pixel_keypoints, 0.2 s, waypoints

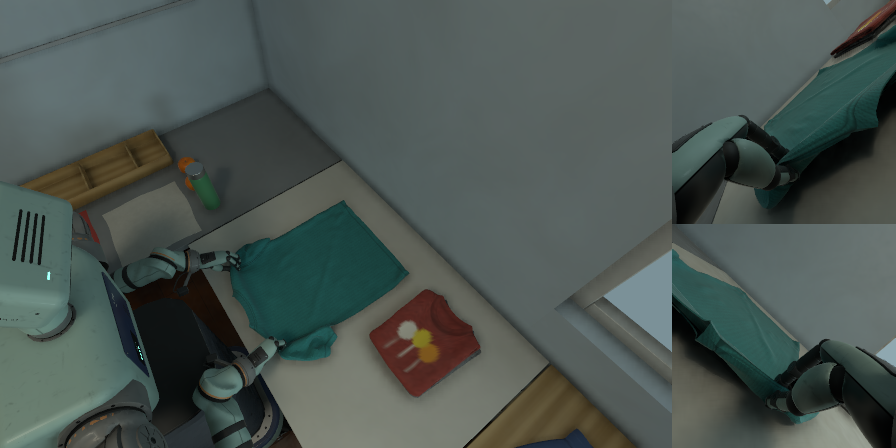R -152 320 937, 28 23 93, 70 -71 -4, 0, tips 12 32 106, 18 42 105, 4 42 106. L -299 132 1068, 44 43 79, -81 58 13, 0, tips 11 -35 105, 17 -45 106, 3 -45 106. Base. Camera 980, -3 -56 -83

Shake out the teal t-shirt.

R419688499434693500449669498t500477499i500526501m500526501 L371543499392572502407556497t502528500i501476500m500476500
